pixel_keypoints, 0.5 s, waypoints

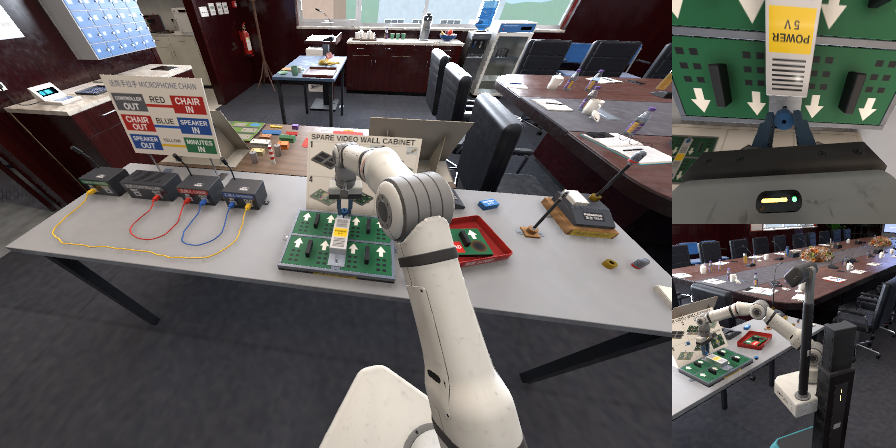R 31 -49 828, 0 70 72, -100 1 0, 26. Base. Camera 1428, 0 -70 -71

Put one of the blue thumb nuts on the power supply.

R507444511510483510504483510 B500500500
